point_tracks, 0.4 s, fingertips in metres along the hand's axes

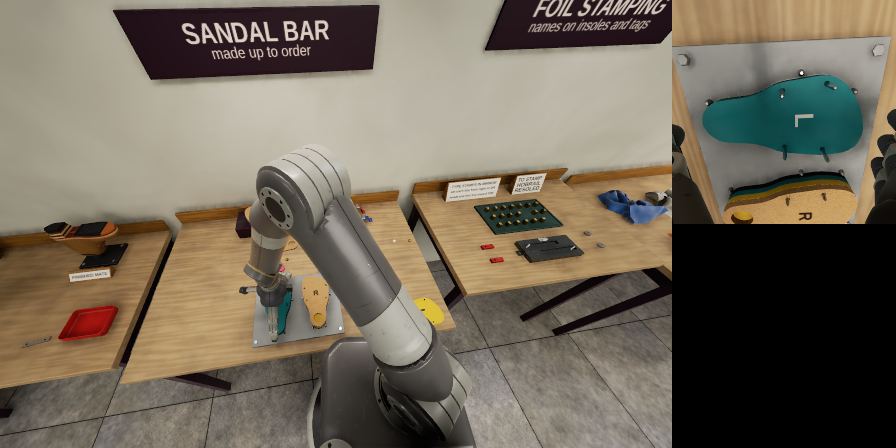R -214 299 837, -4 65 76, -5 -76 64, 152, tips 0 -116 159, 30 113 163, 0 113 163, -30 114 162. Base. Camera 1701, 0 -65 -76
0: (272.3, 289.4, 0.746)
1: (275.0, 327.4, 0.781)
2: (280.2, 281.4, 0.892)
3 thumb: (0.000, -0.116, 0.159)
4 index: (0.030, 0.113, 0.163)
5 middle: (0.000, 0.113, 0.163)
6 ring: (-0.030, 0.114, 0.162)
base: (0.000, 0.000, 0.000)

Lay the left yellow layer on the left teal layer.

0: (270.1, 285.0, 0.719)
1: (273.1, 324.6, 0.755)
2: (278.7, 277.6, 0.866)
3 thumb: (0.000, -0.117, 0.159)
4 index: (0.030, 0.114, 0.162)
5 middle: (0.000, 0.115, 0.162)
